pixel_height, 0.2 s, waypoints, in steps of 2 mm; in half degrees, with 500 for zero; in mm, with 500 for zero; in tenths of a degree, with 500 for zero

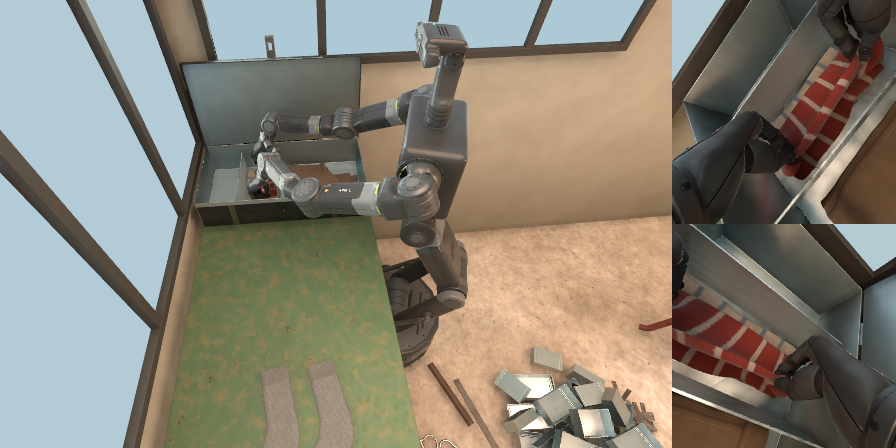R -313 1062 1220, 24 97 1, -97 24 -4, 0, tips 16 40 125, 22 51 126, 6 51 126, -13 48 122, -27 50 110. L -290 1063 1026, 23 97 -6, 94 -24 -23, 0, tips 19 -42 125, 22 -56 127, 7 -50 125, -13 -48 122, -27 -50 110. Base. Camera 1933, 0 77 64, 100 0 0

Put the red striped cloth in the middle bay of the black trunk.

R265165436t500496498i499508499m498510499r500511500l499512500 L265197435t496505498i499495499m498491500r500489500l499486500 B500500500
